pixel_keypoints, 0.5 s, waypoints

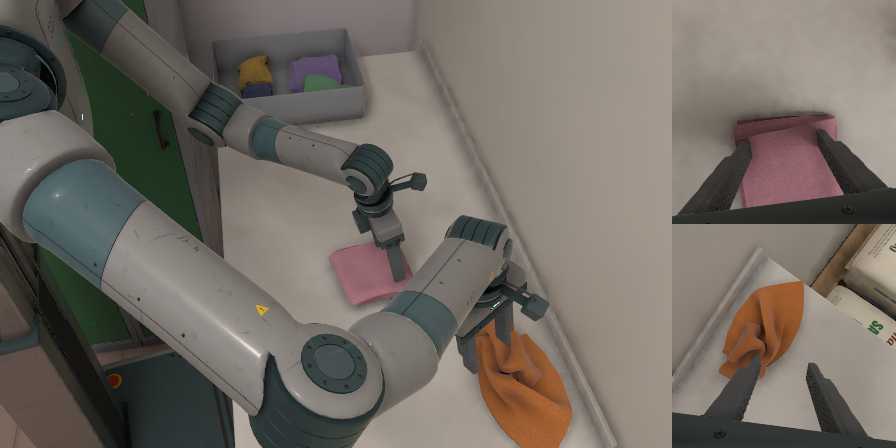R 235 196 1003, 22 64 73, -77 57 -27, 60. L 107 68 1293, 21 62 76, 33 69 -65, 86. Base. Camera 1029, -1 -68 -73

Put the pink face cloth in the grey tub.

R645623500 L543495503 B500500500
